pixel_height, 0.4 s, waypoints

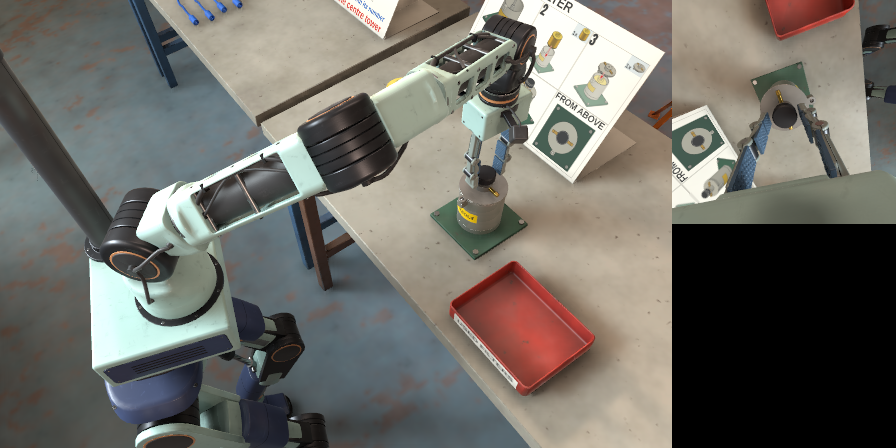R 194 838 726, 0 100 -1, -87 -1 -49, 49. Base. Camera 995, -8 80 59, 99 10 0

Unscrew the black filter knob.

R485169157500603500500
